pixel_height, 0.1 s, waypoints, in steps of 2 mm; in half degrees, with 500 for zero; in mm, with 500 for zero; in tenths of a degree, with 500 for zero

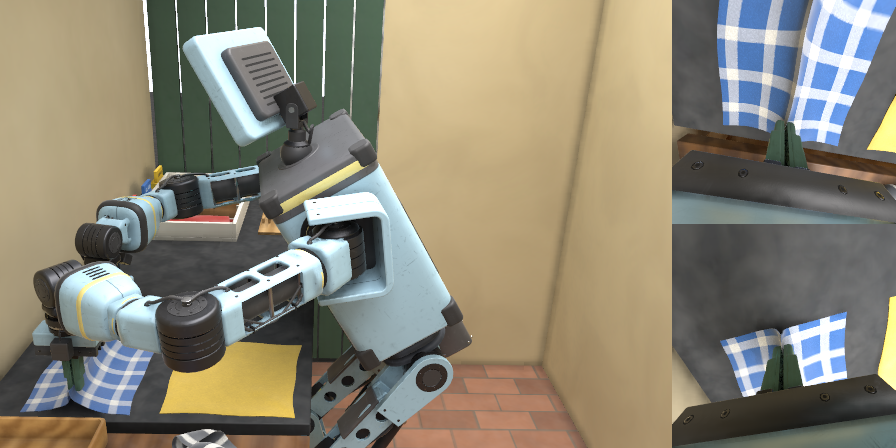R -467 723 1194, 0 100 0, 100 0 0, 2. L -467 723 1004, 0 100 1, 100 0 -1, 2. Base. Camera 1569, 1 36 93, 100 -3 0

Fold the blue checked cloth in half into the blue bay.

R107315440501501499498 L073366440499500500498 B500500500
